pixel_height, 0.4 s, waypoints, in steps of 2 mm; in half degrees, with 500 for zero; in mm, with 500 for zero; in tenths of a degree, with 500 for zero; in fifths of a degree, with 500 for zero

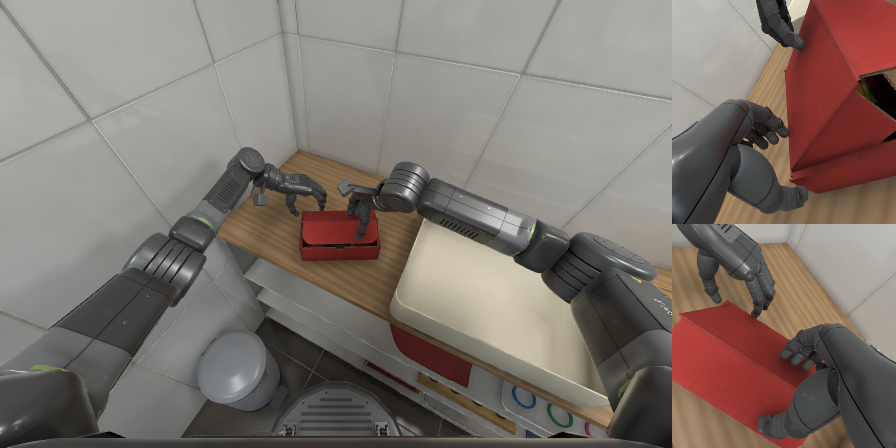R 50 514 430, -22 97 -11, -14 8 99, 70, tips 15 4 124, 21 89 126, 4 89 125, -13 90 121, -28 91 109. L -81 573 531, 17 98 5, -96 18 -23, 60, tips 15 -9 125, 21 -84 125, 4 -84 125, -12 -84 122, -28 -87 109. Base. Head 0 50. Camera 1451, 0 77 64, 100 0 0

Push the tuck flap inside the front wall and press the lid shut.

R354222461512500502501t500500500i500500500m500500500r500500500l500501500 L308211434500500500501t500500500i500501500m500500500r500500500l500501500 B500500500
